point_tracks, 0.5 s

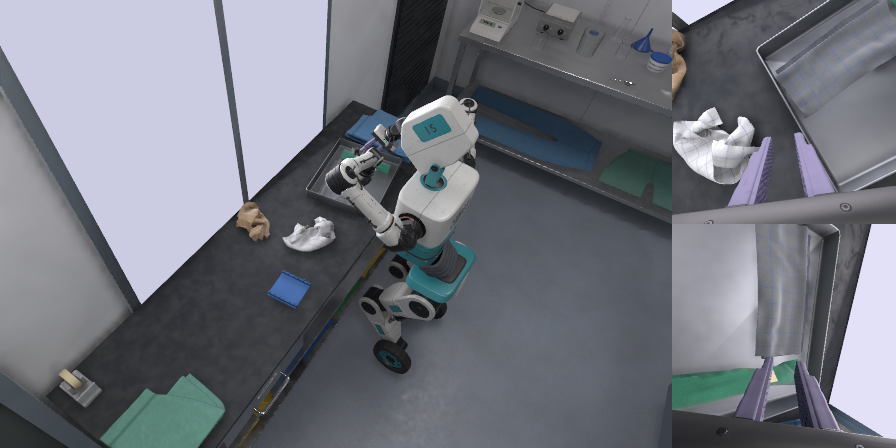R 136 -335 2217, -61 34 72, -69 -67 -26, 30. L 50 -132 2021, -37 49 79, 69 -43 59, 30. Base. Camera 1639, 6 -62 -78
0: (381.1, 140.0, 2.131)
1: (367.5, 155.6, 2.223)
2: (360.4, 148.1, 2.210)
10: (358.0, 176.5, 1.926)
11: (350.5, 190.2, 2.036)
12: (342.7, 194.7, 2.006)
base: (0.000, 0.000, 0.000)

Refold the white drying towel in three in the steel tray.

10: (355.0, 179.5, 1.928)
11: (347.2, 193.4, 2.036)
12: (342.7, 200.5, 2.004)
